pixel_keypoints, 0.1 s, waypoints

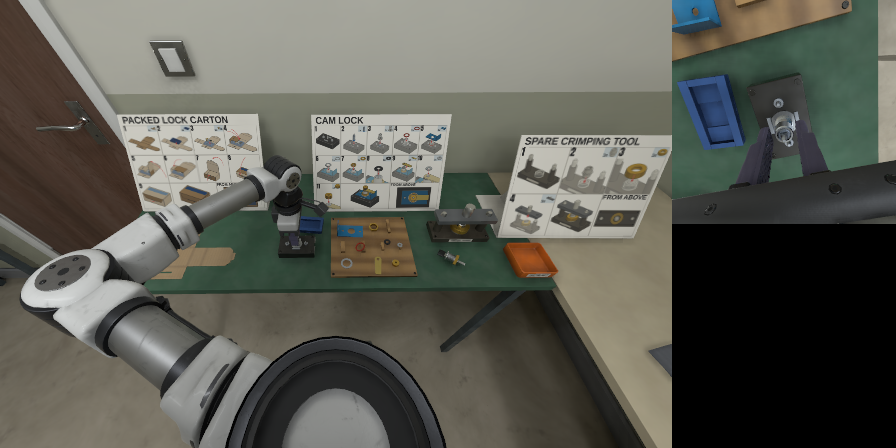R -115 36 723, 0 65 76, 0 76 -65, 26. Base. Head 0 50. Camera 637, 0 -64 -77

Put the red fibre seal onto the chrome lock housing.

R455460463 B499500500 E497499
